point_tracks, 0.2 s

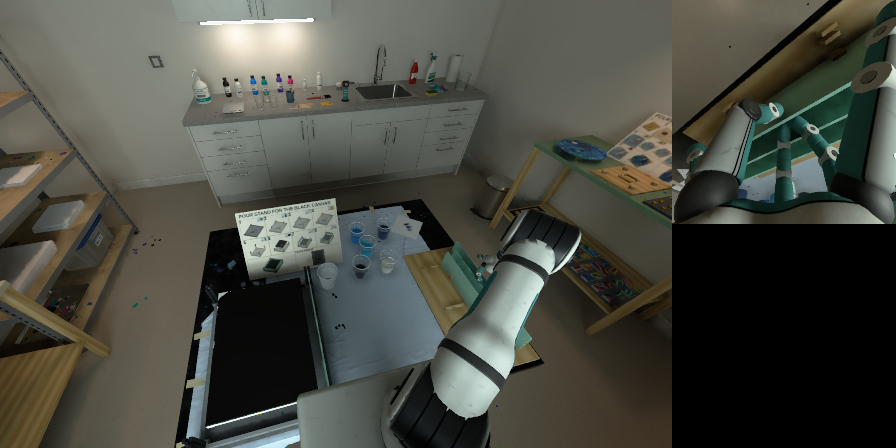R 591 227 999, 0 72 69, -97 16 -17, 15, tips 0 -15 147, 113 -36 129, 9 13 147, -9 13 147, -112 -37 129. Base. Camera 962, 0 -72 -70
0: (500.8, 262.4, 0.915)
1: (490.9, 280.4, 1.002)
2: (483.0, 282.2, 0.996)
3: (0.000, -0.015, 0.147)
4: (0.113, -0.036, 0.129)
5: (0.009, 0.013, 0.147)
6: (-0.009, 0.013, 0.147)
7: (-0.112, -0.037, 0.129)
base: (0.000, 0.000, 0.000)

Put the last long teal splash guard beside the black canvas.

0: (500.9, 262.4, 0.915)
1: (490.4, 280.6, 1.001)
2: (483.6, 282.1, 0.996)
3: (0.000, -0.012, 0.147)
4: (0.112, -0.036, 0.130)
5: (0.007, 0.010, 0.147)
6: (-0.007, 0.010, 0.147)
7: (-0.112, -0.037, 0.130)
